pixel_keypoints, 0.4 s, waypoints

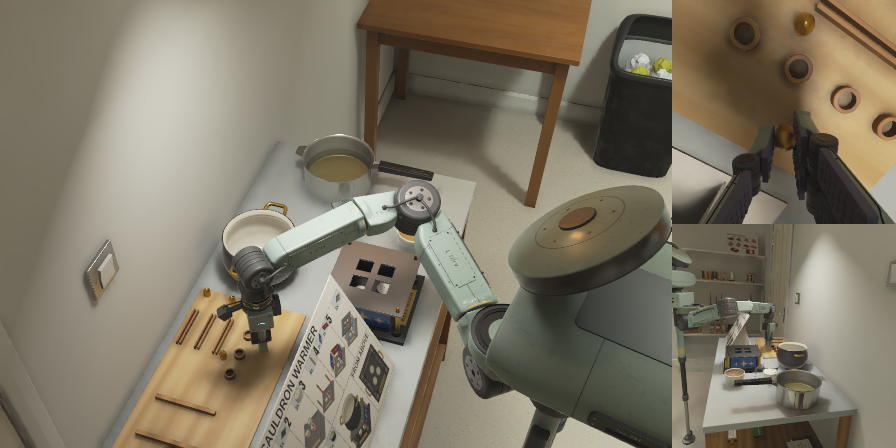R -163 259 1754, 0 69 72, -24 -70 68, 15. Base. Camera 1506, -1 -69 -72

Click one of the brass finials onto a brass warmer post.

R471536492475596496469587489 B500500500
